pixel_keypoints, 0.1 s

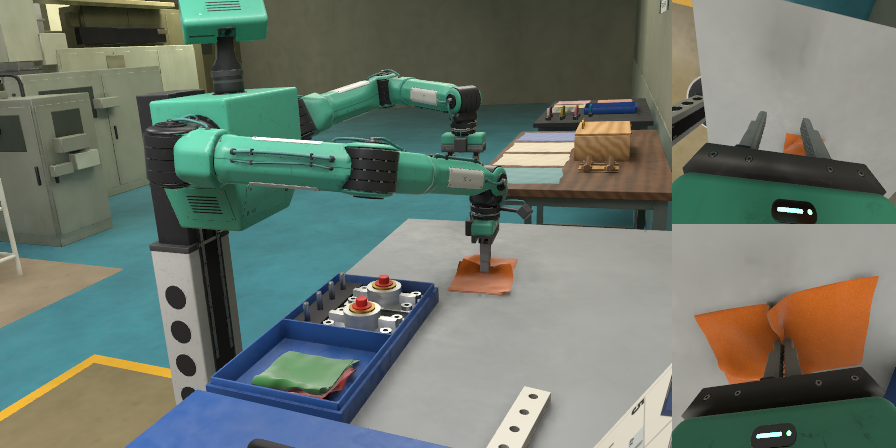R 353 100 1409, 6 96 27, -38 28 -88, 3. L 349 -127 1625, 6 96 28, 91 6 -41, 50. Base. Camera 526, -7 -96 -27

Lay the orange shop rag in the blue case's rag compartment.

R648480497648551495646554499 L626364500 B500500500
